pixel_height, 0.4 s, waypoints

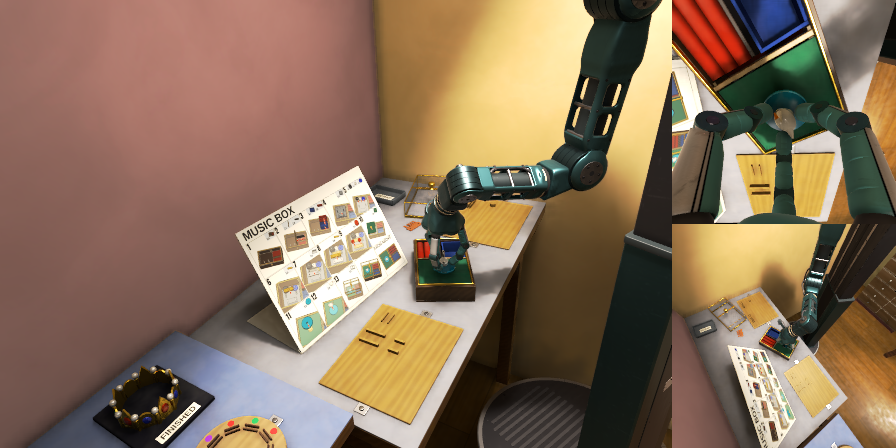R 197 656 957, 1 100 1, 43 1 -90, 28, tips 0 -22 152, 19 11 152, -19 11 152. Base. Camera 734, -5 48 87, 99 10 0

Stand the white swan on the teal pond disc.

R443250102499445500502t500500500i500501500m499501501 B500500500
